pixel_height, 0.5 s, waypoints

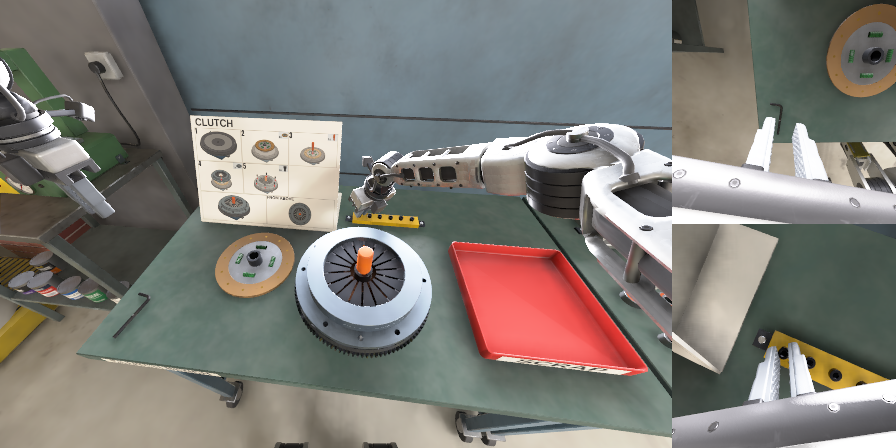R 76 453 504, -20 92 35, 87 0 49, 12. L -419 258 298, 0 100 0, 94 -1 -34, 22. Base. Head 0 45. Camera 490, 0 71 71, 100 0 0

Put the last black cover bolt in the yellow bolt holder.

R360212032500500500488 L100208230 B500500500
